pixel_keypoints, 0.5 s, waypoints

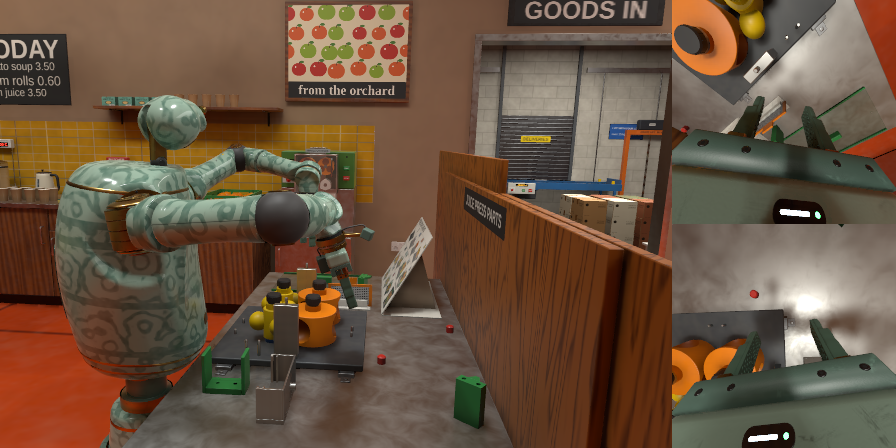R 32 169 1117, 30 94 18, 9 16 -98, 70. L -90 54 1544, -2 98 17, -50 -16 85, 53. Base. Camera 1418, 2 -99 -17

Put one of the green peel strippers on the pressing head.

R537557414550616432570638425 L471468500466521500476527500 B500500500
